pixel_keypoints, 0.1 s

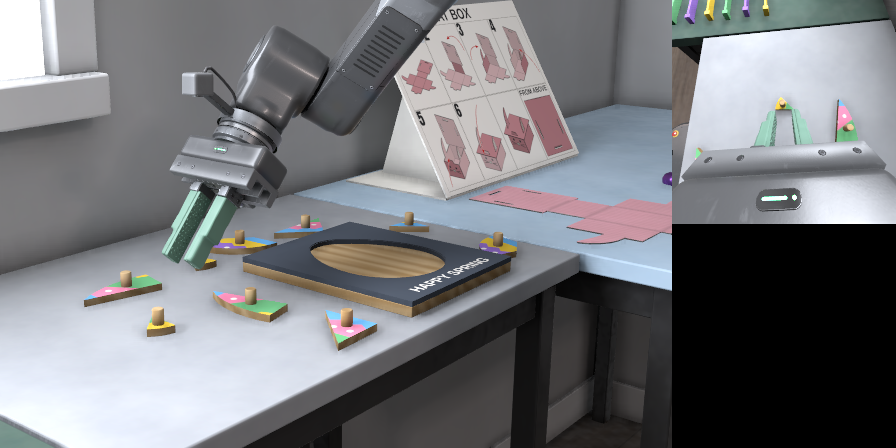R -151 27 1041, -41 86 -30, -78 -17 60, 22. Camera 1158, 0 -96 -27

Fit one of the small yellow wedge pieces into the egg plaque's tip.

R398404496
